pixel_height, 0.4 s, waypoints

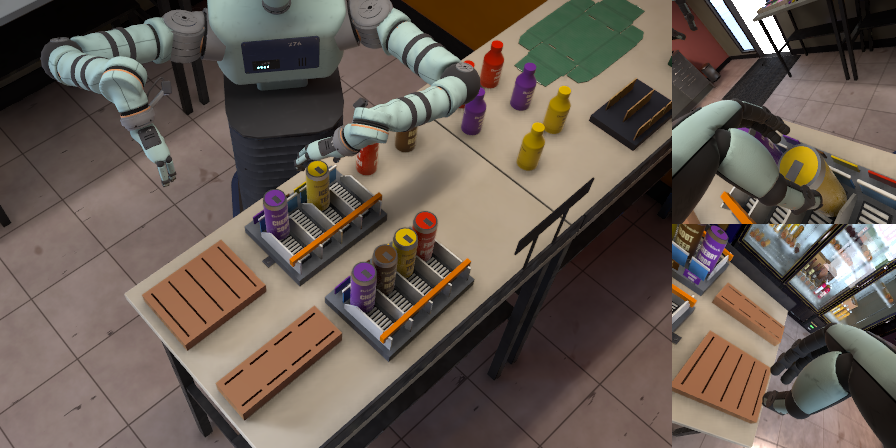R -340 1208 952, 0 100 0, 47 0 -88, 17, tips 10 25 104, 18 54 106, 3 55 105. L -37 1320 1071, -6 96 27, 98 0 20, 64, tips 13 -1 105, 20 -77 105, 5 -78 105. Base. Camera 1511, 0 82 57, 100 0 0

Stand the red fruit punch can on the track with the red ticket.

R165172304500500500499t501499500m500500499 L317146244469500493499t500501500m500500500 B500500500
